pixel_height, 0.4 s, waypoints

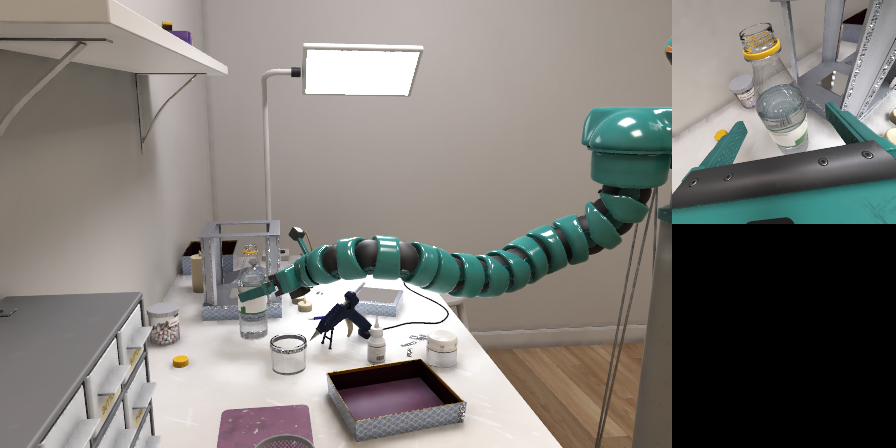R -170 411 1161, -81 42 40, 44 0 90, 110. Camera 528, 0 22 97, 100 0 0

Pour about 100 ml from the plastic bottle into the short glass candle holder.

R249291102500500500500
